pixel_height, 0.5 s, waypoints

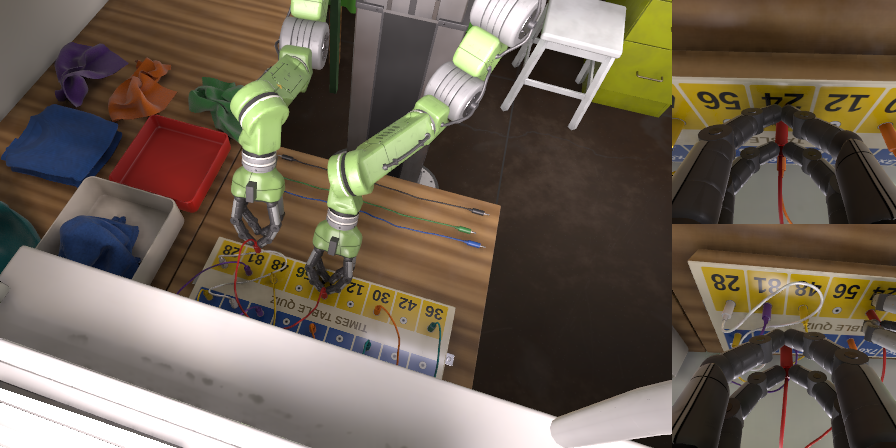R -136 781 404, -9 89 -46, 98 0 -19, 0, tips 18 -5 147, 18 7 147, -18 11 147, -18 -7 147. L 3 874 342, -15 87 -47, 95 0 -30, 0, tips 18 3 148, 18 -8 148, -18 -11 146, -18 7 146. Base. Camera 942, 2 88 48, 100 -2 0

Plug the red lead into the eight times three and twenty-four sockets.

R257234161500500500501t500505498i500493497m500493497r500506497 L328280073502500499500t500494497i500509496m500506498r500494498 B500500500
